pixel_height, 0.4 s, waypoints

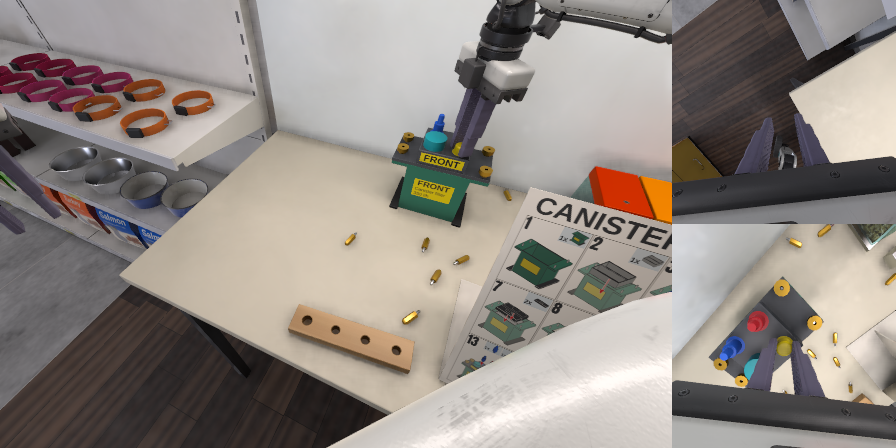R 251 325 496, 0 100 1, 23 1 -97, 23. L -452 313 293, 0 100 0, 72 0 69, 34. Base. Head -23 49. Camera 512, 0 75 66, 100 0 0

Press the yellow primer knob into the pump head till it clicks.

R457156161499500500477 L033215198500500500500 B500500500
